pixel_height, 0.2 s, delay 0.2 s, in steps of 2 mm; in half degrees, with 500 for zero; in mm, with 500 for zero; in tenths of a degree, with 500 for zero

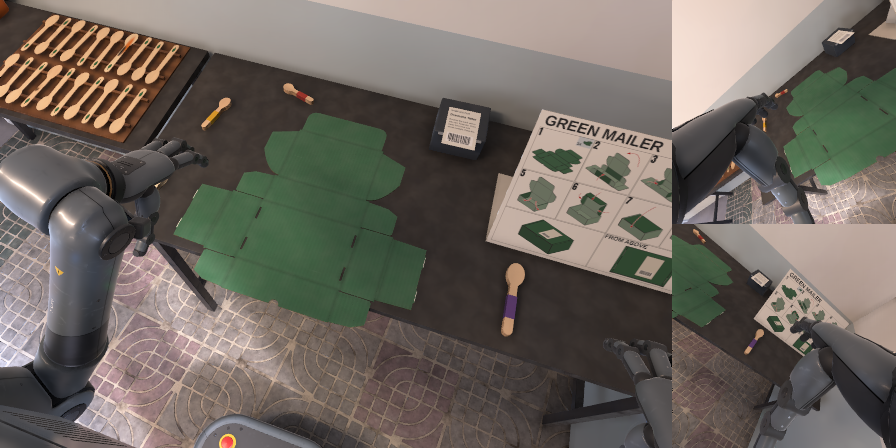R 330 562 41, 0 100 -1, 33 1 95, 96, tips 17 -37 106, 32 130 106, 6 131 108, -20 130 104. L -247 577 338, 0 100 -1, -32 0 -95, 96, tips 17 36 107, 32 -129 107, 6 -131 108, -21 -131 104. Base. Camera 1659, 0 88 47, 100 0 0

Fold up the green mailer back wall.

R614418548t500500499i500500500m500500500r500500500 L212193531506521502500t500501499i500500500m500500500r500501500 B500500500
